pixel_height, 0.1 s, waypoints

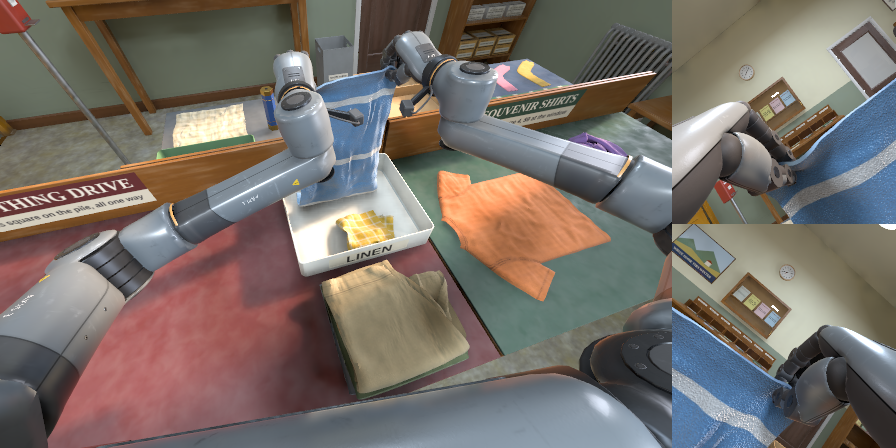R 117 262 620, -26 66 70, -28 -75 60, 0, tips 17 42 121, 24 56 124, 6 55 124, -13 51 121. L -75 270 560, -14 67 73, 17 74 -65, 0, tips 15 -39 124, 24 -51 125, 6 -52 126, -13 -48 121. Base. Head -8 53. Camera 674, 0 80 60, 100 0 0

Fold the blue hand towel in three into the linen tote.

R391086387501500501500t504523488i499485494m500491496r500500500 L303104379501500500500t507463482i498521490m500512494r500500500 B500500500 E499500
